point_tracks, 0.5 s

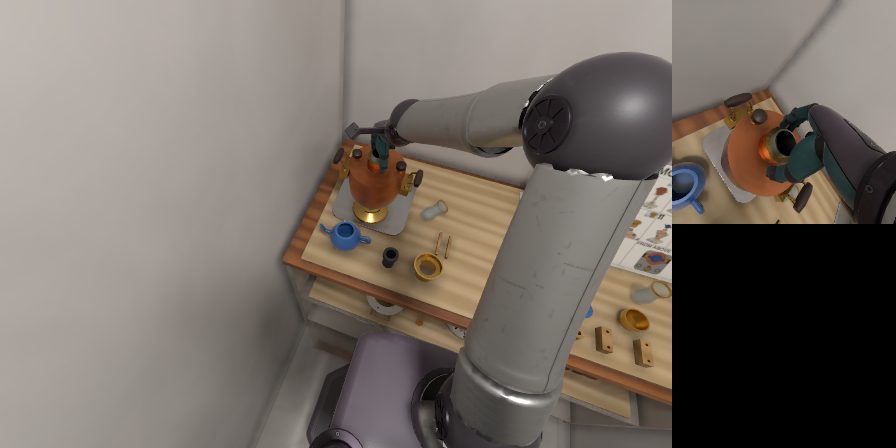R 113 -172 797, 1 53 85, -9 -85 52, 66, tips 15 6 125, 24 87 126, 7 87 126, -10 40 63, -21 39 58. Base. Camera 857, 0 -51 -86
0: (384.7, 118.1, 0.695)
1: (381.7, 168.7, 0.775)
2: (376.2, 144.2, 0.820)
3: (0.015, 0.006, 0.125)
4: (0.024, 0.087, 0.126)
5: (0.007, 0.087, 0.126)
6: (-0.010, 0.040, 0.063)
7: (-0.021, 0.039, 0.058)
base: (0.000, 0.000, 0.000)

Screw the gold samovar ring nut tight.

0: (385.7, 117.0, 0.693)
1: (390.8, 164.9, 0.778)
2: (368.5, 145.1, 0.813)
6: (-0.010, 0.040, 0.066)
7: (-0.021, 0.038, 0.059)
